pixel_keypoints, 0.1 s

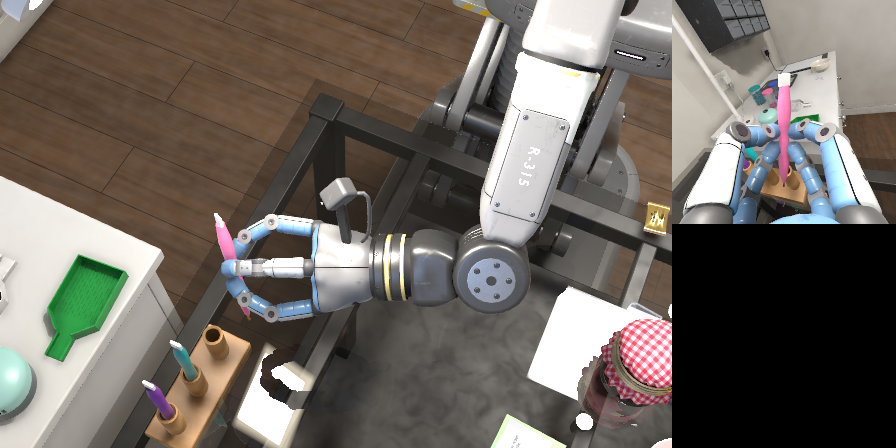R -90 41 744, -98 2 19, 19 6 98, 14, tips 0 -14 122, 14 0 122, 0 14 121, -14 0 122. Camera 838, -2 -46 -89

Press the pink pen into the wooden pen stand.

R518569512386584504391581486t500506497i491498495m501491496r508498496
